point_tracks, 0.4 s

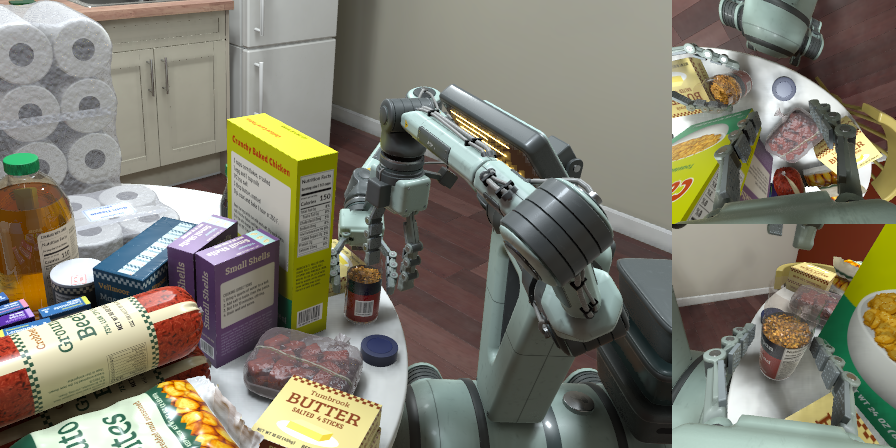R 49 107 1197, 1 74 -67, -100 -3 -5, 82. L 82 67 1048, -7 89 45, 55 41 -73, 73. Camera 700, 6 -89 -45
0: (360.3, 232.4, 1.277)
1: (391.3, 284.2, 1.199)
2: (333.7, 282.4, 1.194)
10: (396.4, 195.7, 0.993)
11: (406.8, 280.3, 1.013)
12: (370.4, 252.6, 1.082)

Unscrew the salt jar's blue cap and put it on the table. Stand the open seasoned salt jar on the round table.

0: (360.6, 218.8, 1.295)
1: (390.9, 269.3, 1.218)
2: (334.1, 267.2, 1.212)
10: (396.5, 195.5, 0.993)
11: (406.8, 280.1, 1.013)
12: (370.4, 252.4, 1.081)
